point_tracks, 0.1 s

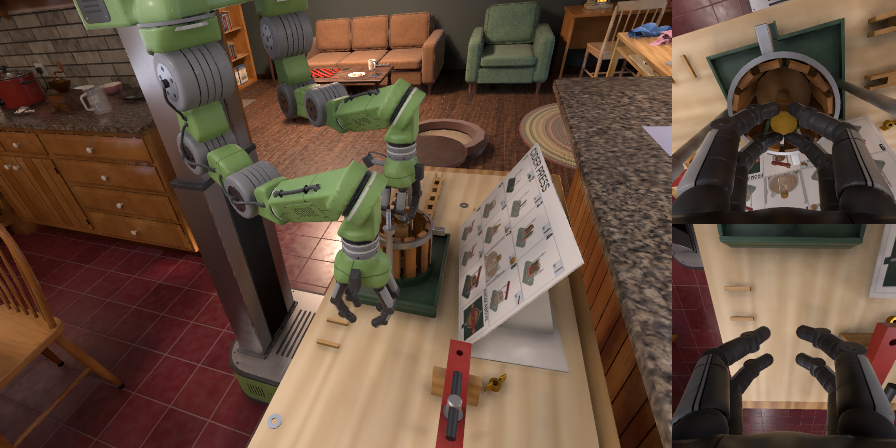R 55 159 673, 10 81 58, 95 10 -31, 28, tips 18 -22 146, 18 22 147, -18 22 146, -18 -21 147. L 150 -21 839, 10 81 58, 57 -52 63, 7, tips 19 11 145, 18 -12 145, -18 -8 145, -18 8 145. Base. Camera 668, -11 -81 -58
0: (361.3, 261.0, 0.604)
1: (352.7, 307.6, 0.681)
2: (378.1, 312.2, 0.666)
3: (0.018, -0.022, 0.146)
4: (0.018, 0.022, 0.147)
5: (-0.018, 0.022, 0.146)
6: (-0.018, -0.021, 0.147)
10: (400.4, 166.7, 0.770)
11: (403.2, 211.0, 0.848)
12: (397.8, 217.0, 0.831)
13: (0.019, 0.011, 0.145)
14: (0.018, -0.012, 0.145)
15: (-0.018, -0.008, 0.145)
16: (-0.018, 0.008, 0.145)
base: (0.000, 0.000, 0.000)

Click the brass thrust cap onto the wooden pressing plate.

0: (361.0, 260.7, 0.604)
1: (352.5, 307.4, 0.681)
2: (377.9, 312.0, 0.666)
4: (0.018, 0.022, 0.146)
6: (-0.018, -0.021, 0.146)
10: (400.2, 168.1, 0.773)
11: (402.4, 212.9, 0.848)
12: (398.4, 217.3, 0.836)
13: (0.018, 0.001, 0.141)
14: (0.019, 0.004, 0.138)
15: (-0.017, 0.003, 0.140)
16: (-0.017, -0.004, 0.139)
